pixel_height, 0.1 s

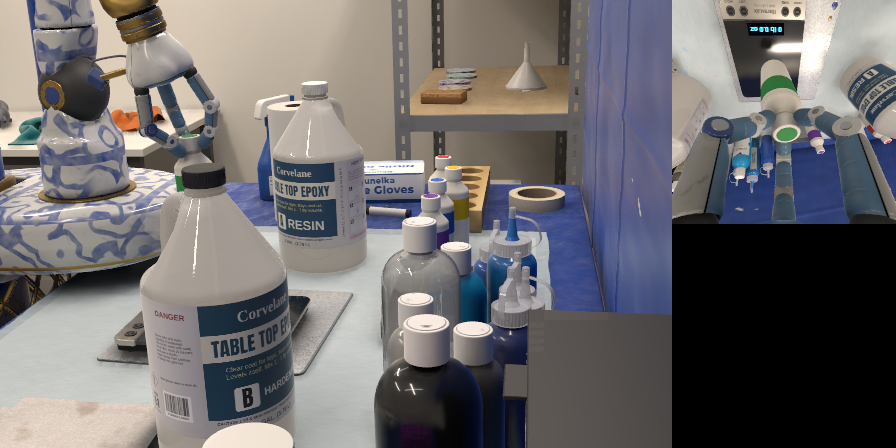R -208 227 1144, 26 96 9, 64 -24 73, 22, tips 0 -19 145, 18 10 145, -16 9 145. Base. Camera 503, -1 29 96, 100 5 0

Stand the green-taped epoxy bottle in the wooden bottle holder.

R188142276500500500485t500522488i472484481m526485482 B500503500
